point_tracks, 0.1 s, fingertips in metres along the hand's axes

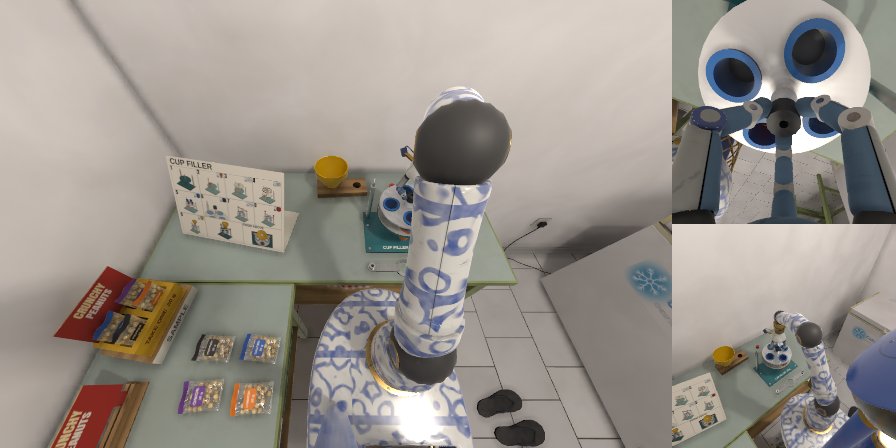R 247 -90 730, -1 56 83, 100 3 -1, 26, tips 0 -21 146, 18 10 146, -18 10 146. Base. Camera 757, 0 -57 -82
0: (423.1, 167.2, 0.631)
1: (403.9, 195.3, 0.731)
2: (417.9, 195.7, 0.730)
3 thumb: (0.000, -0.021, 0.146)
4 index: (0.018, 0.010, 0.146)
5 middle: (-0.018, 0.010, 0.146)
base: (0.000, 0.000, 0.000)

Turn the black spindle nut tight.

0: (423.0, 167.1, 0.632)
1: (406.2, 194.7, 0.732)
2: (415.6, 196.4, 0.729)
3 thumb: (0.000, -0.010, 0.142)
4 index: (0.003, 0.004, 0.139)
5 middle: (-0.005, 0.001, 0.140)
